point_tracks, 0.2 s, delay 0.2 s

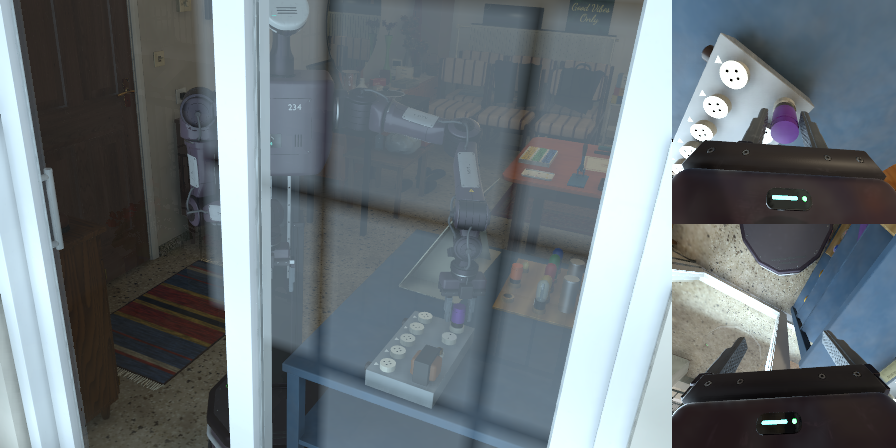R -179 165 1678, -4 91 40, 99 -1 12, 110. L 316 239 1655, -3 91 40, 100 0 9, 45. Base. Camera 961, 3 -91 -40
0: (266.7, 244.7, 1.629)
1: (242.0, 286.4, 1.670)
2: (291.8, 285.2, 1.686)
10: (462.3, 274.5, 1.606)
11: (469.3, 315.2, 1.658)
12: (444.7, 315.5, 1.652)
base: (0.000, 0.000, 0.000)

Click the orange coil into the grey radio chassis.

0: (266.8, 244.9, 1.629)
1: (242.1, 286.6, 1.670)
2: (291.9, 285.4, 1.685)
10: (462.8, 274.2, 1.605)
11: (469.8, 314.8, 1.656)
12: (445.1, 315.2, 1.651)
